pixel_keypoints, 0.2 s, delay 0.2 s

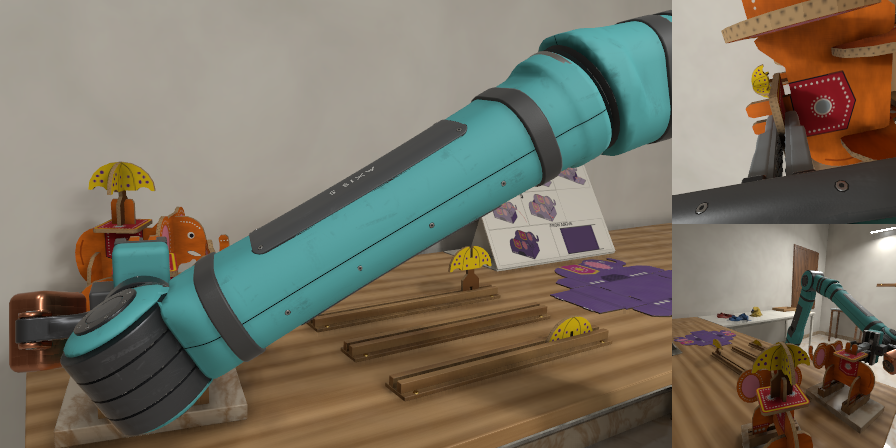R -211 53 605, -32 -20 93, -2 98 20, 5. Camera 348, 2 -98 -20

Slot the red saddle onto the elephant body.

R308639503308568503309594501
